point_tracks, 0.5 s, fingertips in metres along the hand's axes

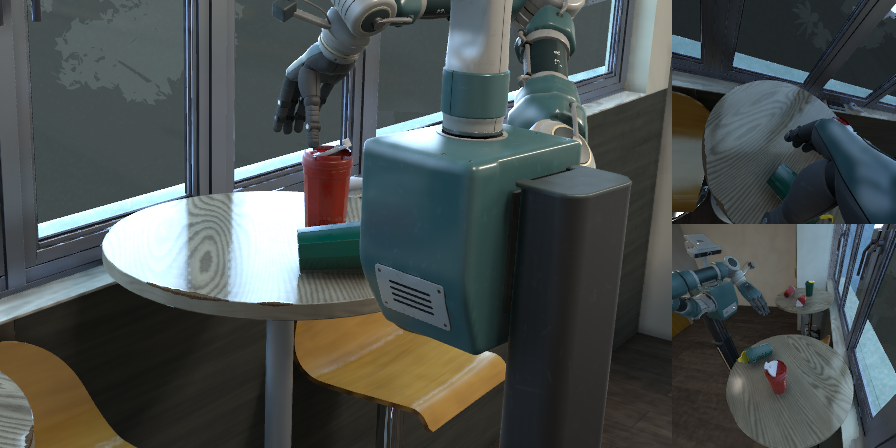R -55 -131 1591, -17 97 20, -41 -25 88, 96, tips 15 -12 123, 21 106 124, 4 106 125, -13 107 122, -28 104 102. Camera 1655, 3 -95 -30
0: (310.4, 46.6, 1.568)
1: (312.2, 138.3, 1.540)
2: (280.9, 123.6, 1.642)
3 thumb: (0.015, -0.012, 0.123)
4 index: (0.021, 0.106, 0.124)
5 middle: (0.004, 0.106, 0.125)
6 ring: (-0.013, 0.107, 0.122)
7 little: (-0.028, 0.104, 0.102)

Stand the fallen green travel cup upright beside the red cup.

0: (353.8, 93.3, 1.680)
1: (335.5, 175.1, 1.641)
2: (324.0, 163.7, 1.753)
